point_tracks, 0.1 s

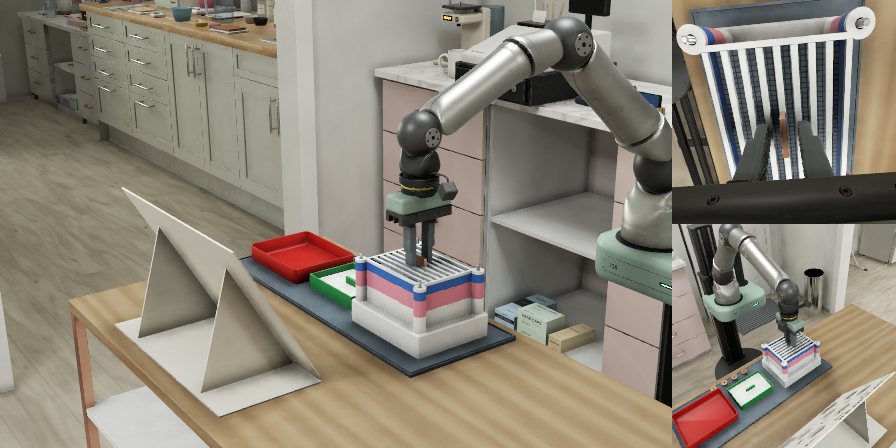R 147 58 1721, 2 95 32, -83 20 -52, 25. Base. Camera 771, -2 -94 -33
0: (418.2, 190.8, 1.682)
1: (427.8, 252.7, 1.732)
2: (407.8, 258.2, 1.709)
base: (0.000, 0.000, 0.000)

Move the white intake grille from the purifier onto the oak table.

0: (418.3, 190.9, 1.682)
1: (422.3, 254.3, 1.726)
2: (413.4, 256.7, 1.715)
